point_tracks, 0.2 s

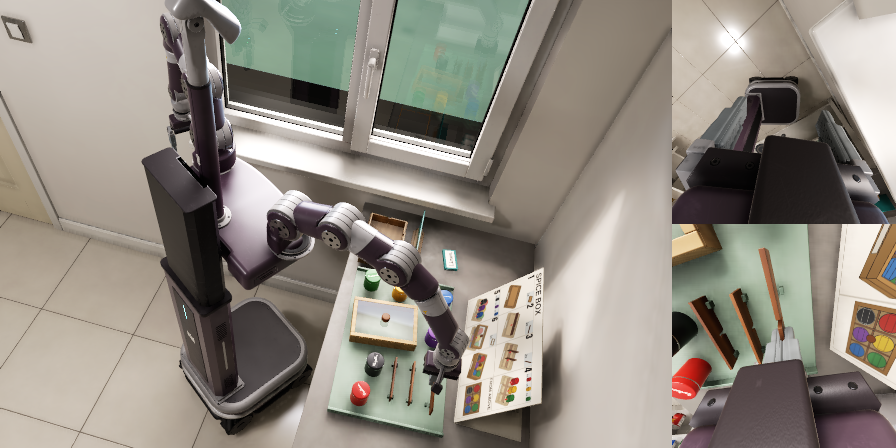R 280 444 1575, -9 63 77, 98 20 -6, 4. L -507 -280 1907, -9 63 77, 87 -33 37, 94. Base. Camera 1544, 9 -63 -77
0: (443.2, 360.4, 1.483)
1: (429.1, 377.9, 1.576)
2: (437.4, 379.7, 1.575)
10: (183.8, 114.7, 1.814)
11: (203.9, 137.3, 1.928)
12: (171.9, 146.5, 1.886)
base: (0.000, 0.000, 0.000)

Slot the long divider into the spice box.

0: (448.0, 349.4, 1.445)
1: (433.6, 367.9, 1.538)
2: (440.8, 369.5, 1.537)
10: (183.7, 114.7, 1.815)
11: (203.8, 137.3, 1.928)
12: (171.9, 146.5, 1.886)
